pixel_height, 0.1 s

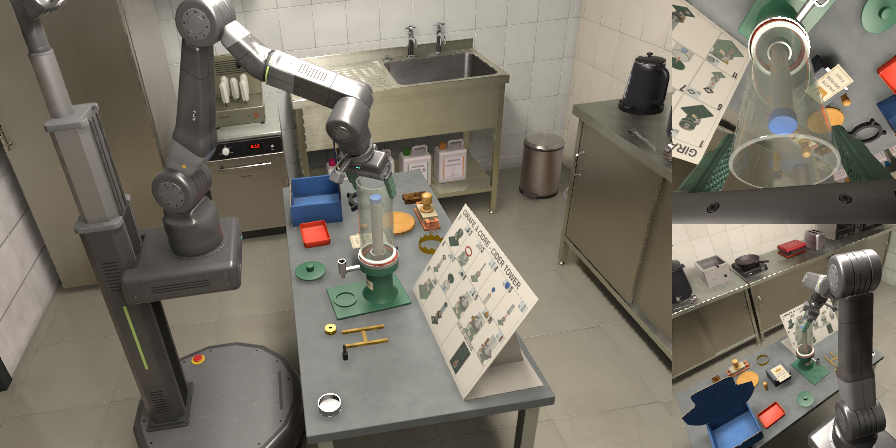R 40 626 1176, 23 91 36, -83 -1 55, 87. Base. Camera 952, -4 52 85, 100 8 0

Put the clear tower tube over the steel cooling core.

R374189322499500499494 B500500500
